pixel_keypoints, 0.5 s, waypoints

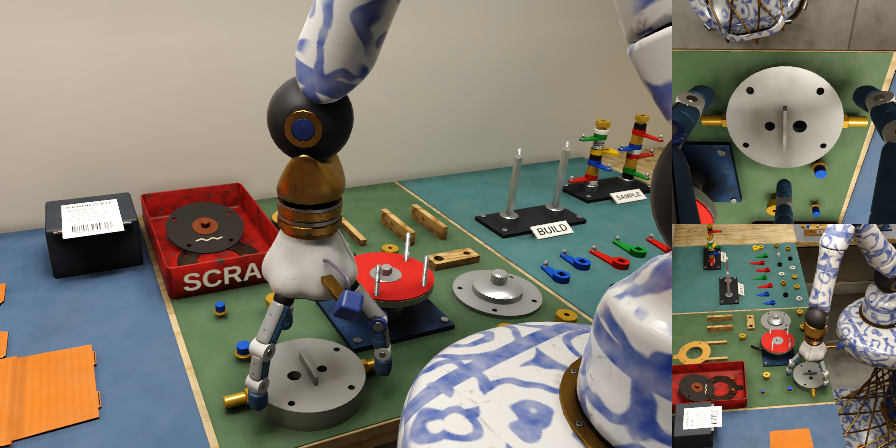R -28 137 620, -2 91 42, -99 -7 9, 135, tips 0 -76 147, 65 38 146, -65 38 147. Base. Camera 429, 3 -91 -42

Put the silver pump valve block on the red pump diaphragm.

R473572515547731515398710514t500500500i501500500m500500500 B500500500
